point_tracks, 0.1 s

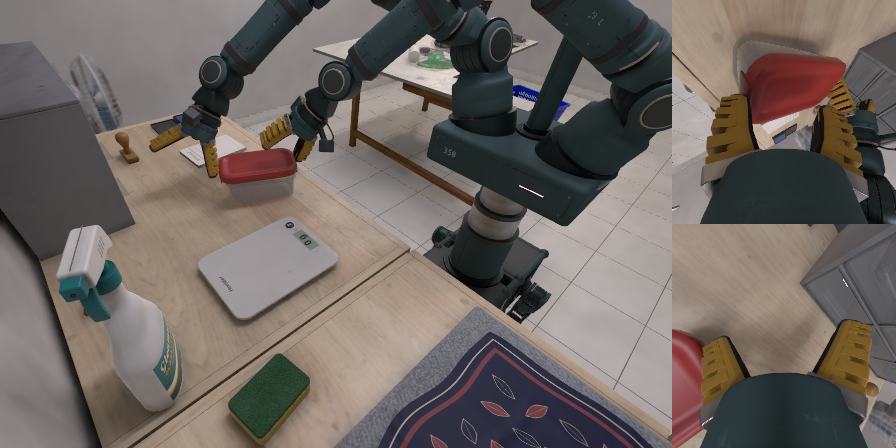R -327 -129 741, -47 87 15, -85 -40 -35, 84. L -119 -167 768, -65 55 52, -70 -17 -69, 64. Camera 502, 4 -75 -66
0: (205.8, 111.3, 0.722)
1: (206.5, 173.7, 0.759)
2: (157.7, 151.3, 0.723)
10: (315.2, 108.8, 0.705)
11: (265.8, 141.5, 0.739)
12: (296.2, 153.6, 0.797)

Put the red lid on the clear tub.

0: (206.4, 114.3, 0.723)
1: (209.3, 176.5, 0.763)
2: (158.9, 155.0, 0.725)
10: (314.0, 111.4, 0.704)
11: (265.2, 143.9, 0.740)
12: (294.2, 154.9, 0.796)
